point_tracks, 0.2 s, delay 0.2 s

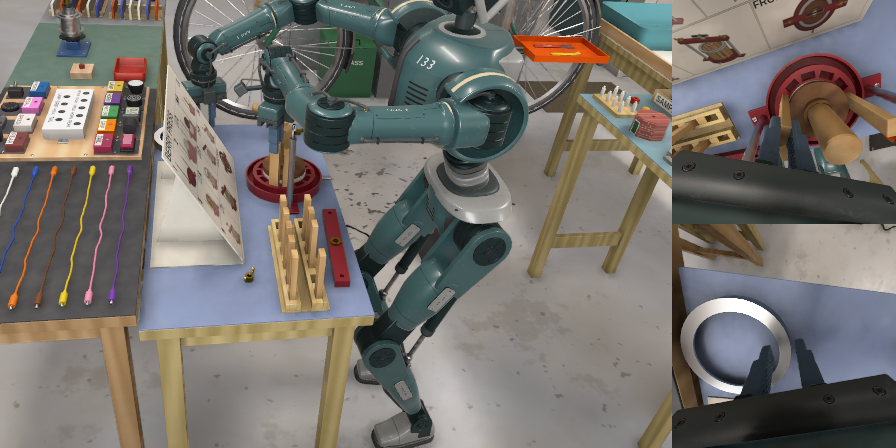R -358 -275 1722, -9 80 59, 86 -23 45, 28. L -141 -182 1473, -9 80 59, 33 -53 78, 11. Base. Camera 872, 9 -80 -59
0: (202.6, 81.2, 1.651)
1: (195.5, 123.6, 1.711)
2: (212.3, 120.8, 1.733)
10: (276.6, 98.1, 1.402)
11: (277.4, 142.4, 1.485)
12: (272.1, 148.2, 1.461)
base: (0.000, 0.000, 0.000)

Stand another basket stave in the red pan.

0: (202.6, 81.2, 1.651)
1: (195.5, 123.7, 1.711)
2: (212.3, 120.8, 1.733)
10: (276.4, 102.5, 1.408)
11: (276.3, 147.5, 1.487)
12: (272.8, 151.2, 1.471)
